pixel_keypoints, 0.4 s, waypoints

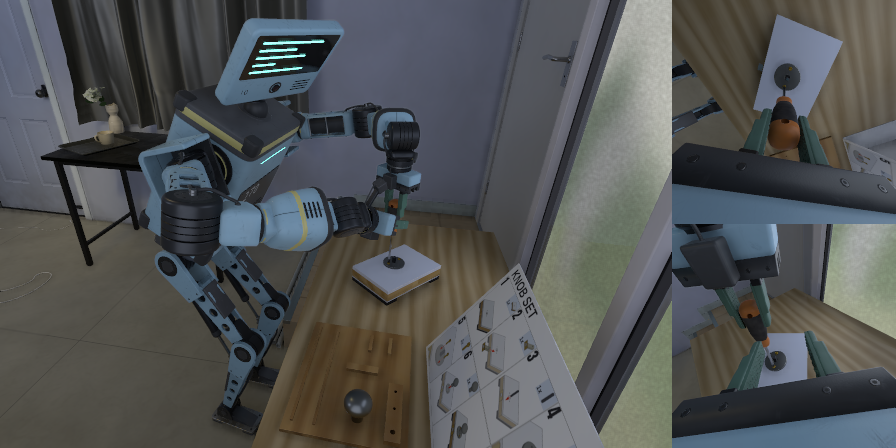R 145 -6 983, 61 4 79, 76 25 -60, 52. L 160 -37 1068, -3 88 47, 68 36 -64, 32. Base. Camera 692, 3 -88 -47

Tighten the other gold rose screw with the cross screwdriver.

R530492500 L560419502556482509557478495 B500500500
